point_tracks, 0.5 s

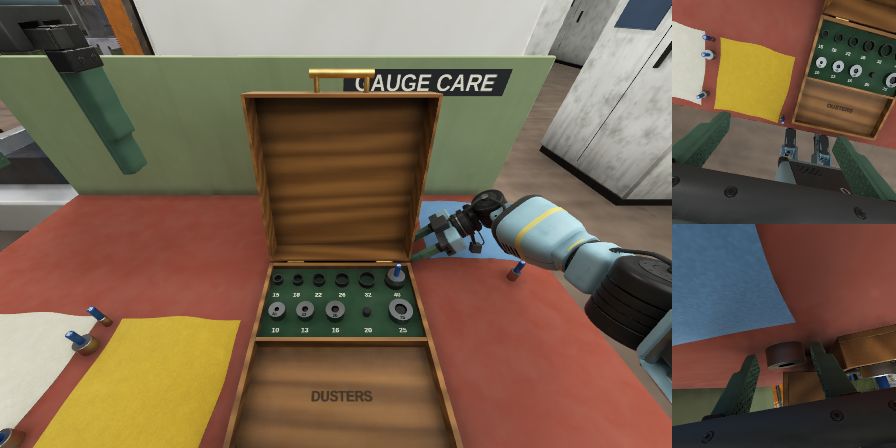R 208 66 675, -76 49 43, -1 66 -75, 55. L -231 -56 204, 0 75 66, 100 0 0, 110. Base. Head 0 41. Camera 516, 0 -75 -66
0: (454.5, 226.3, 0.623)
1: (408.8, 237.7, 0.703)
2: (415.0, 258.1, 0.647)
10: (-123.9, -67.3, 0.125)
11: (133.3, 155.0, 0.204)
12: (-24.7, 155.0, 0.204)
base: (0.000, 0.000, 0.000)
head: (0.003, 0.721)

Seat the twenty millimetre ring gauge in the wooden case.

0: (449.7, 227.0, 0.624)
1: (404.6, 238.3, 0.705)
2: (410.5, 258.6, 0.648)
10: (-123.8, -67.4, 0.125)
11: (133.3, 155.0, 0.204)
12: (-24.6, 155.0, 0.204)
